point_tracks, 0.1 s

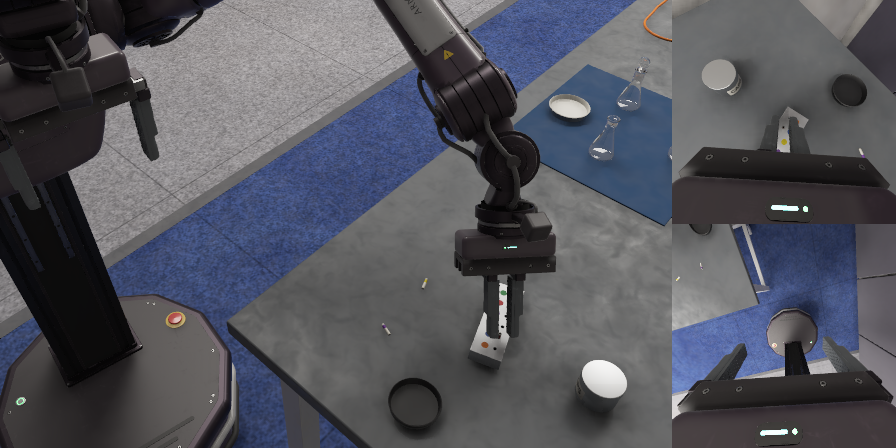R -238 -53 632, 0 69 72, -81 42 -40, 110. L 206 127 804, 3 98 20, -100 4 -4, 14. Camera 715, 0 -69 -72
0: (51.5, 60.7, 0.545)
1: (152.2, 143.3, 0.658)
2: (22.9, 195.2, 0.605)
10: (503.5, 230.7, 0.780)
11: (488.0, 326.1, 0.803)
12: (515.1, 324.8, 0.805)

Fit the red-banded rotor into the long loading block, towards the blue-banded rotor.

0: (50.8, 60.5, 0.545)
1: (151.8, 143.0, 0.658)
2: (22.5, 195.0, 0.605)
10: (501.9, 233.8, 0.784)
11: (486.7, 328.7, 0.808)
12: (513.6, 327.3, 0.809)
